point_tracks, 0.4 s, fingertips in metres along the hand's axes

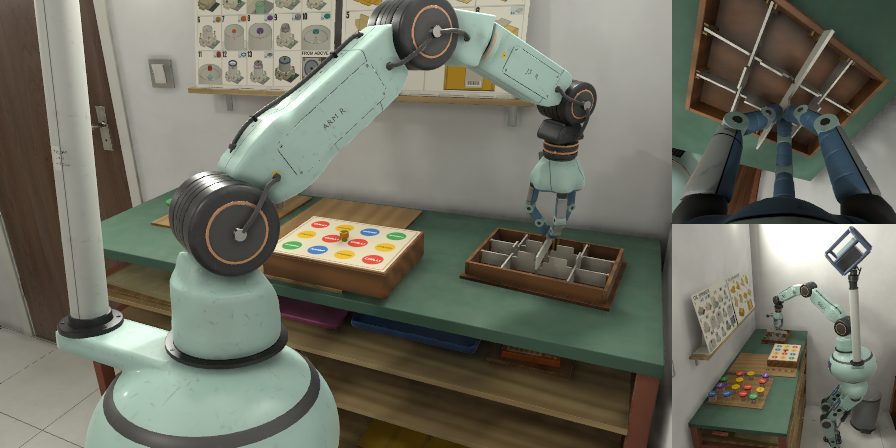R 414 11 1103, 6 90 43, 84 19 -51, 0, tips 0 -10 147, 5 4 146, -6 4 146. Base. Camera 535, -5 -93 -37
0: (556.8, 170.1, 1.052)
1: (544.8, 227.7, 1.109)
2: (555.5, 229.7, 1.098)
3 thumb: (0.000, -0.010, 0.147)
4 index: (0.005, 0.004, 0.146)
5 middle: (-0.006, 0.004, 0.146)
base: (0.000, 0.000, 0.000)

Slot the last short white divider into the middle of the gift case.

0: (555.5, 172.6, 1.055)
1: (543.6, 229.8, 1.112)
2: (554.2, 231.9, 1.102)
3 thumb: (0.000, 0.001, 0.141)
4 index: (-0.007, -0.004, 0.138)
5 middle: (0.006, -0.004, 0.138)
